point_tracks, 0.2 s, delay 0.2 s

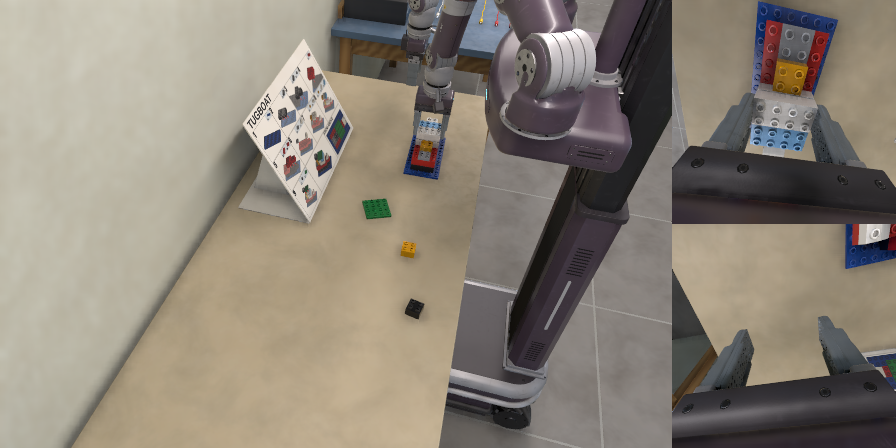R 231 -443 1605, -1 71 70, -27 67 -69, 72. L 256 -255 1483, -1 70 71, -97 -18 16, 62. Base. Camera 954, 2 -71 -71
0: (417.9, 34.9, 1.521)
1: (415.5, 66.2, 1.637)
2: (410.2, 81.3, 1.573)
10: (434.7, 91.5, 1.398)
11: (413.4, 127.5, 1.490)
12: (443.4, 132.2, 1.476)
base: (0.000, 0.000, 0.000)

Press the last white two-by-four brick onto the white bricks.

0: (417.8, 34.9, 1.522)
1: (415.4, 66.2, 1.638)
2: (410.1, 81.3, 1.574)
10: (434.3, 94.3, 1.404)
11: (415.1, 130.3, 1.495)
12: (441.1, 134.4, 1.483)
